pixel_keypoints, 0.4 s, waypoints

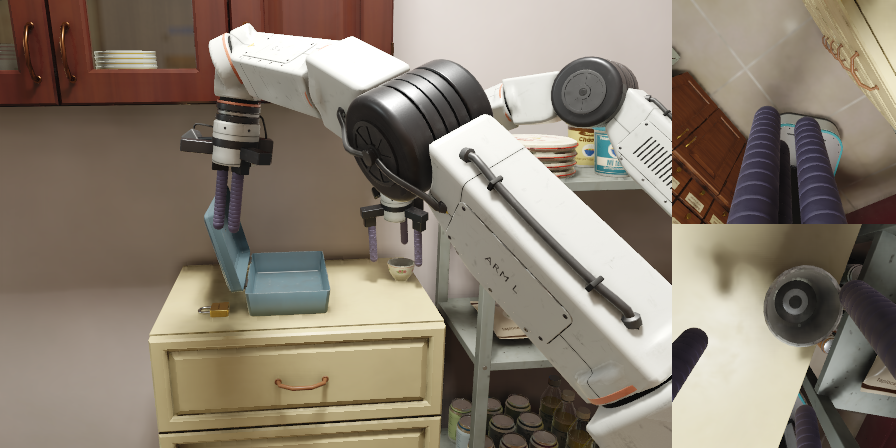R 140 64 1251, 9 88 48, 32 -48 82, 98. L -166 -2 868, -13 96 24, 31 -19 93, 14. Camera 475, -1 -96 -27

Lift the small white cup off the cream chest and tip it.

R559472502555564502567523502 L399382499398494500387500500
